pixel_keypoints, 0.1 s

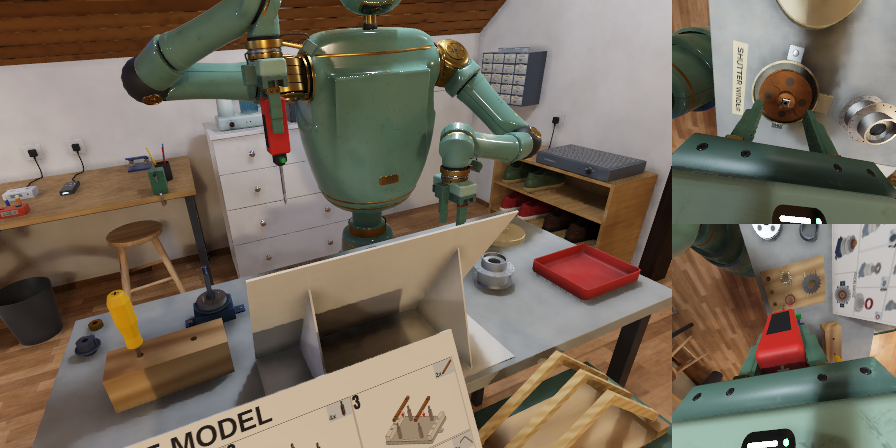R -121 -194 748, 7 90 42, 38 37 -85, 42. L 298 -3 980, 7 90 43, 38 37 -85, 56. Base. Camera 516, -6 -90 -43

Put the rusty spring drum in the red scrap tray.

R429252500435348494441354506 L616433503623507502604491502 B500500500
